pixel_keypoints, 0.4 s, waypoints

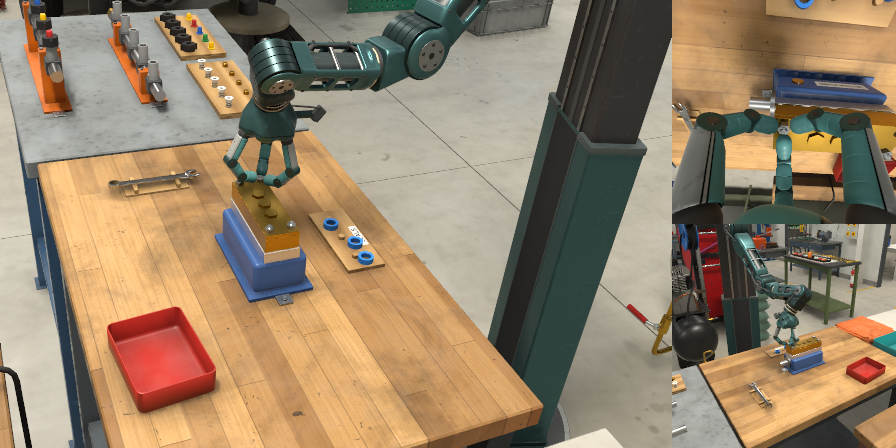R -128 -72 1337, -17 84 52, -2 52 -85, 15, tips 0 -16 136, 14 8 136, -13 8 136. Base. Camera 807, 9 -83 -55

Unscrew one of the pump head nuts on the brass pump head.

R433339501425430498424441504t500505500i496498500m504498500 B500500500
